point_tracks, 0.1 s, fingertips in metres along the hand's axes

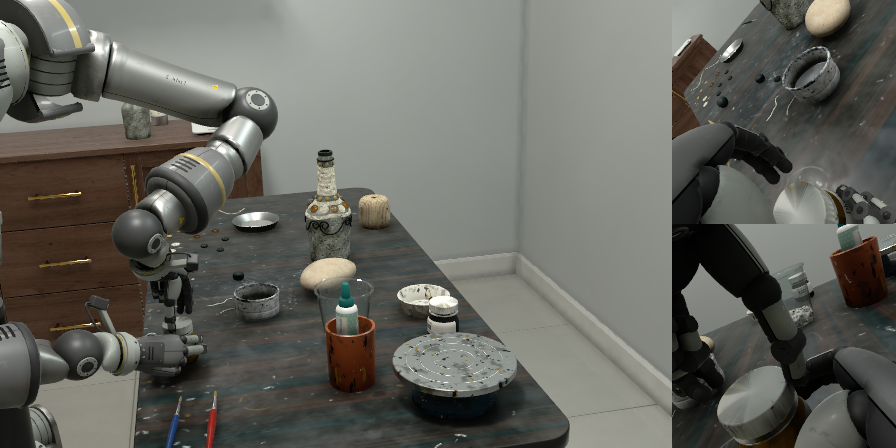R -257 198 1357, 13 11 98, 99 1 -13, 48, tips 10 9 104, 21 68 105, 7 70 105, -9 36 47, -18 35 43. L -258 151 1344, 4 95 31, -11 32 -94, 57, tips 13 -5 104, 20 -74 105, 5 -74 105, -8 -34 55, -18 -33 50. Camera 1384, -4 -95 -31
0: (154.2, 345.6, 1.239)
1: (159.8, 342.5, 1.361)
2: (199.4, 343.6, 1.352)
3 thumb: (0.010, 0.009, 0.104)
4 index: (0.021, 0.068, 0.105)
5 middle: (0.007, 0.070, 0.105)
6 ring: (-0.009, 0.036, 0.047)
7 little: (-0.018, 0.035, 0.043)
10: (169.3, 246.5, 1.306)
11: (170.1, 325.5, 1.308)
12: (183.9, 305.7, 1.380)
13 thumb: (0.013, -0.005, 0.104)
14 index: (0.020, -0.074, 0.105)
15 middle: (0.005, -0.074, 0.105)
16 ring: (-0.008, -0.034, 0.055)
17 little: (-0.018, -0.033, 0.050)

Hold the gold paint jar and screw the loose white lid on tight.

0: (154.1, 345.7, 1.239)
1: (159.8, 342.8, 1.362)
2: (199.3, 343.7, 1.353)
3 thumb: (0.009, 0.009, 0.104)
4 index: (0.020, 0.068, 0.105)
10: (168.8, 230.3, 1.298)
11: (169.6, 309.8, 1.300)
12: (183.4, 290.8, 1.371)
15 middle: (0.005, -0.073, 0.105)
16 ring: (-0.008, -0.034, 0.054)
